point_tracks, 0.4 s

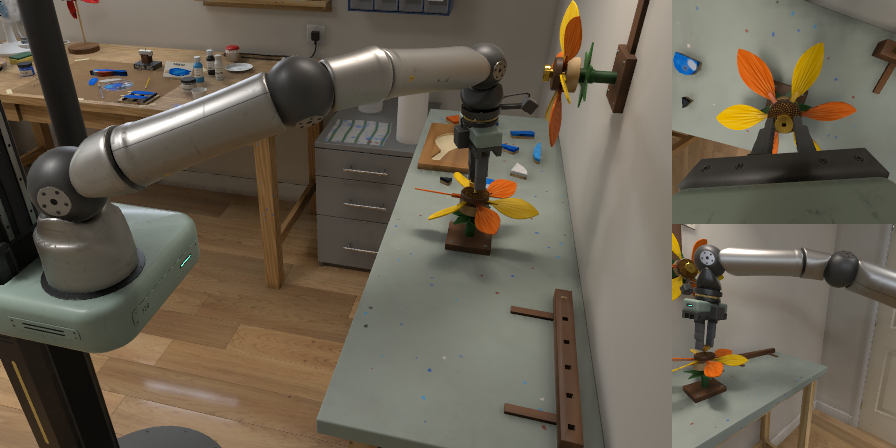R 274 -87 1106, 9 83 55, 11 54 -83, 26. Camera 658, -1 -85 -53
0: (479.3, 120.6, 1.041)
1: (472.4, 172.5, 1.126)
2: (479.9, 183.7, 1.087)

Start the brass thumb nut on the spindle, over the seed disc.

0: (478.6, 124.8, 1.045)
1: (475.2, 179.1, 1.119)
2: (476.0, 184.2, 1.103)
